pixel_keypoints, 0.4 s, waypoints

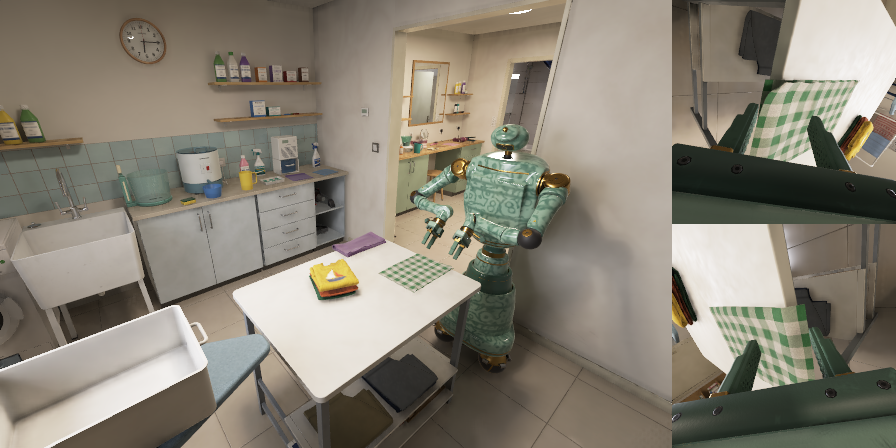R 497 112 1693, -52 85 -8, 59 42 69, 58. L 599 158 1574, -52 85 -8, -58 -42 -69, 58. Base. Camera 1637, -2 -92 -40

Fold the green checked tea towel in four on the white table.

R596517507583540503589549510 L624532508609556505615566512 B500500500
